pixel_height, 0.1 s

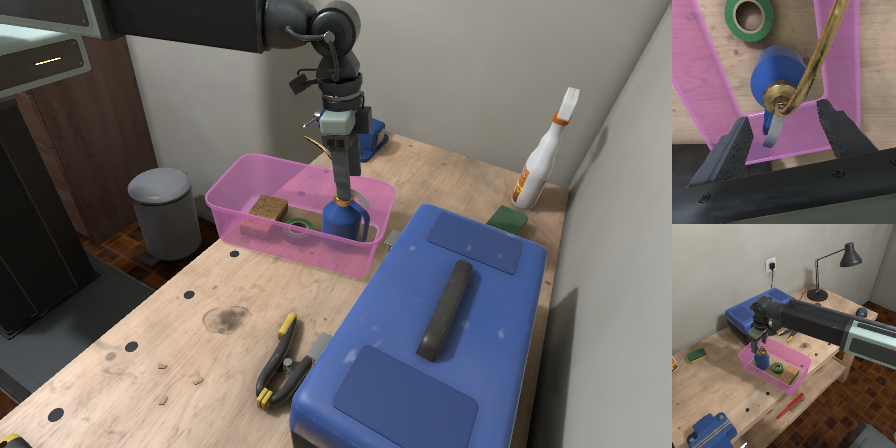R 57 414 610, 17 98 -5, 27 0 96, 68. Camera 564, 5 65 76, 100 -8 0

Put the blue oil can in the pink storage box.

R350166178500500500500
